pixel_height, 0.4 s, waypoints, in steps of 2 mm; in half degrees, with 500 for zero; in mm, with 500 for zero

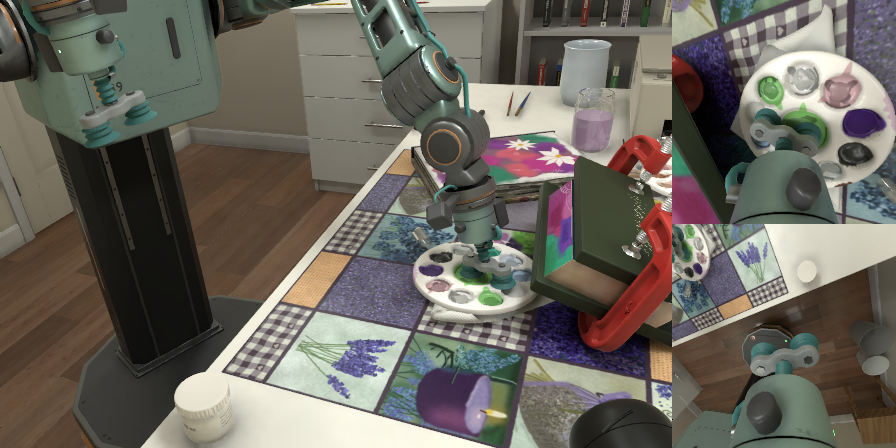R -216 168 516, 13 99 3, -51 9 -86, 40. L 167 444 621, 21 95 -24, -63 32 71, 0. Camera 1206, -4 48 87, 100 8 0

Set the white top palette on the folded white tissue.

R122129519500500500500 L489280380500500500540
